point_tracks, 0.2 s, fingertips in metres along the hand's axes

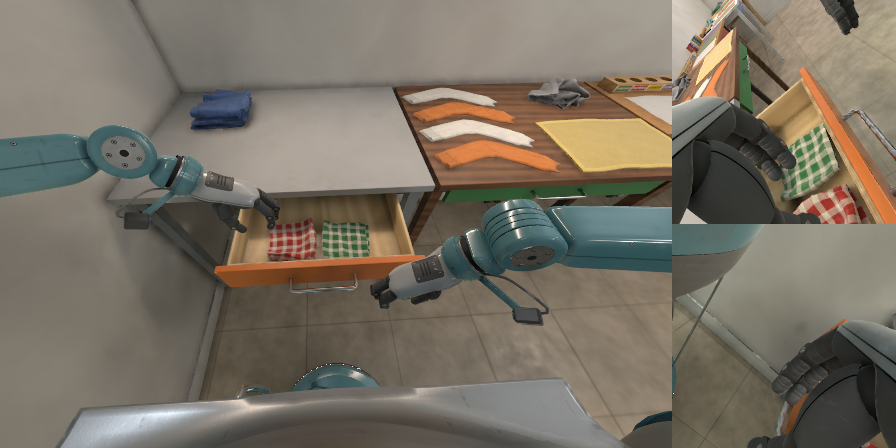R 122 144 422, 0 58 81, -100 4 -3, 42, tips 15 18 125, 21 75 126, 4 75 125. L -166 2 462, 9 57 82, -98 20 -4, 42, tips 15 -18 124, 21 -75 126, 4 -75 125. Base. Head -3 54. Camera 1295, 0 -58 -81
0: (419.1, 273.8, 0.325)
1: (415.9, 298.3, 0.423)
2: (383.3, 300.0, 0.421)
3 thumb: (0.015, 0.018, 0.125)
4 index: (0.021, 0.075, 0.126)
5 middle: (0.004, 0.075, 0.125)
10: (226.6, 182.3, 0.364)
11: (239.8, 227.0, 0.461)
12: (269.6, 220.8, 0.463)
13 thumb: (0.015, -0.018, 0.124)
14 index: (0.021, -0.075, 0.126)
15 middle: (0.004, -0.075, 0.125)
base: (0.000, 0.000, 0.000)
head: (-0.051, 0.949)

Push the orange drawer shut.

0: (419.0, 273.6, 0.325)
1: (416.0, 298.2, 0.423)
2: (383.3, 299.9, 0.421)
3 thumb: (0.015, 0.017, 0.125)
5 middle: (0.004, 0.076, 0.125)
10: (226.6, 182.1, 0.364)
11: (239.8, 226.9, 0.461)
12: (269.6, 220.8, 0.463)
15 middle: (0.004, -0.076, 0.125)
base: (0.002, 0.000, 0.000)
